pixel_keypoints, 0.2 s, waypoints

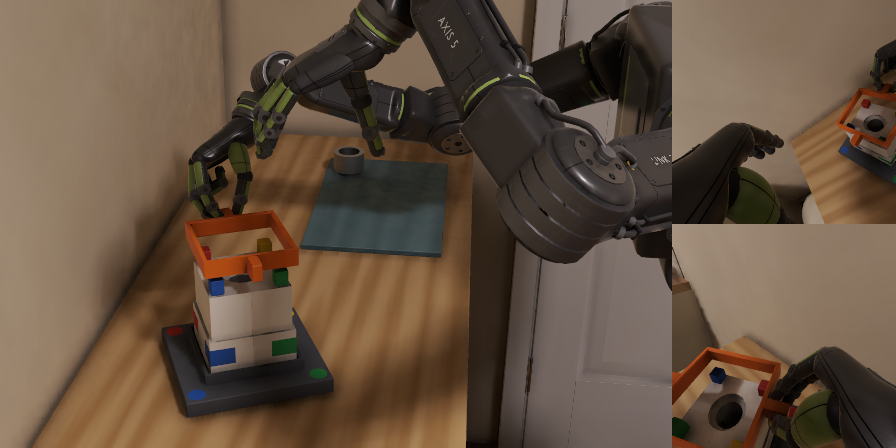R -153 -16 1464, 14 98 -15, -96 10 -27, 9, tips 15 34 124, 23 57 125, 7 57 125, -10 43 56, -22 42 51. L -15 -86 1136, 0 90 43, 99 5 -10, 96, tips 15 12 123, 21 -106 124, 4 -106 125, -13 -107 122, -28 -104 102. Base. Camera 823, 0 -90 -43

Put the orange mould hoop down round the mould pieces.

R378360500396483500383485502t501519493i499490497m499491496r500500500l500500500 L485217500 B500500500
